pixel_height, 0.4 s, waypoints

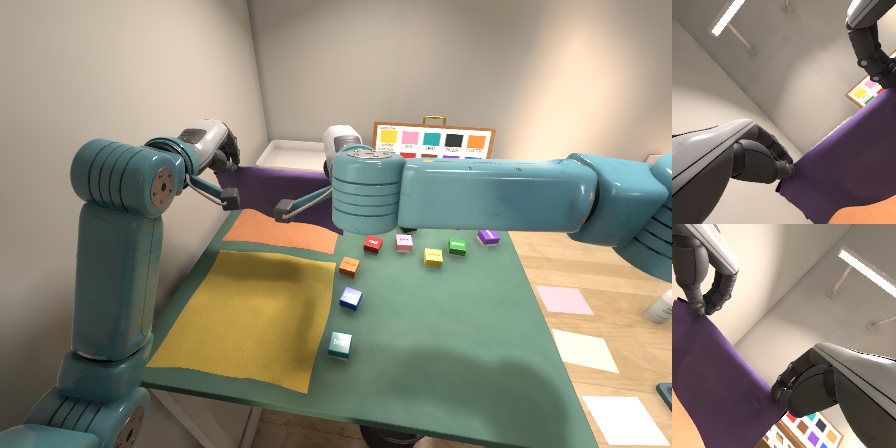R 2 260 436, -3 82 57, -6 -57 82, 0, tips 16 48 121, 22 53 125, 3 52 124. L -179 260 456, 3 82 57, -5 57 -82, 0, tips 16 -49 124, 20 -63 125, 4 -57 125. Base. Head 0 40. Camera 461, 0 64 77, 100 0 0

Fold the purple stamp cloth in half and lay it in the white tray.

R336163197504500500500t503519490i497481490m501492496 L237158197503500500500t503472485i500520493m501510495 B500500500 E501500
